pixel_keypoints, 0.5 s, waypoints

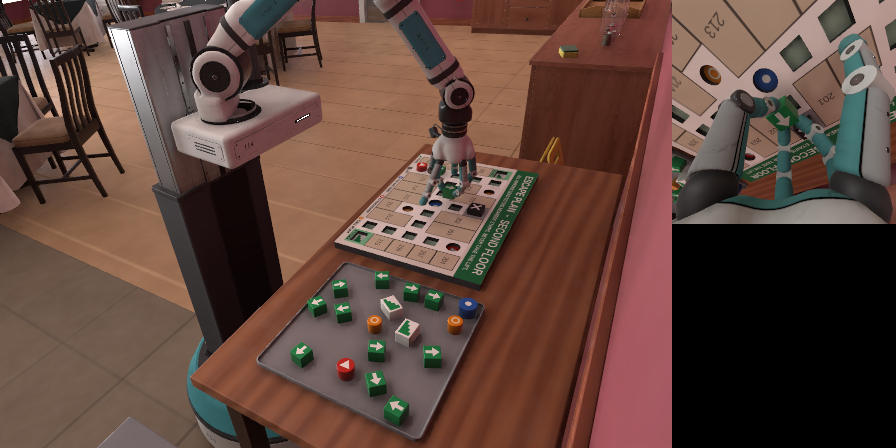R 296 -93 1211, 8 83 55, 82 25 -52, 30, tips 0 -22 146, 89 -29 145, 13 18 146, -14 19 145, -97 -31 142. Base. Camera 689, -9 -83 -55

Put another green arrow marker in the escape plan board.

R640352571629413564642416572t500513493i500500500m497488495r503491496l497499498 B500500500
